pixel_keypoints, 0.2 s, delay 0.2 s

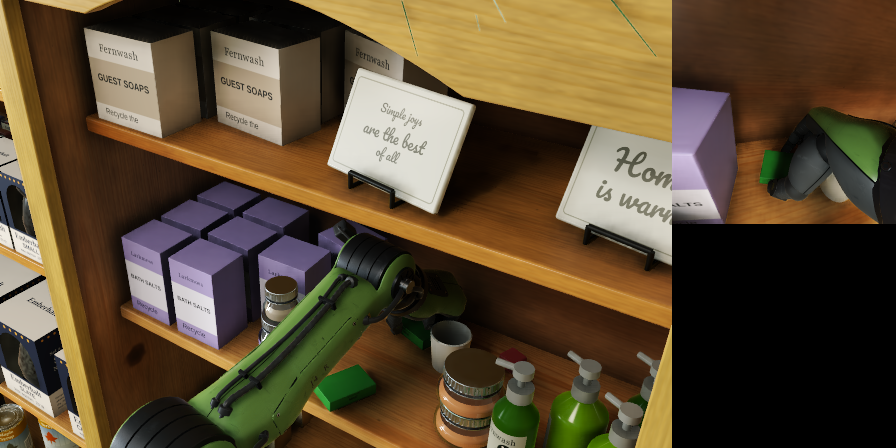R 110 131 974, -12 60 79, 92 -23 31, 25, tips 15 17 124, 15 71 125, 6 44 69, -10 40 61. Camera 617, 0 -87 -50

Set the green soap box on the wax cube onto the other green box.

R598560491569635496589626491t500505499i501495499m500501496r500500497
